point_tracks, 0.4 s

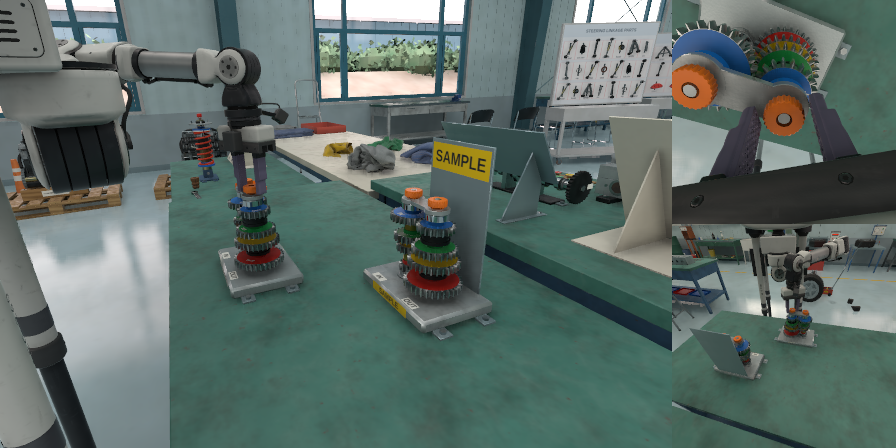R -171 -76 760, 3 94 34, 82 17 -54, 43. Base. Camera 389, -3 -94 -35
0: (243.9, 124.8, 0.719)
1: (239.9, 183.9, 0.777)
2: (261.8, 187.4, 0.743)
base: (0.000, 0.000, 0.000)

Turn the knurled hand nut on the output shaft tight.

0: (244.0, 124.9, 0.719)
1: (234.8, 187.5, 0.749)
2: (266.2, 183.8, 0.770)
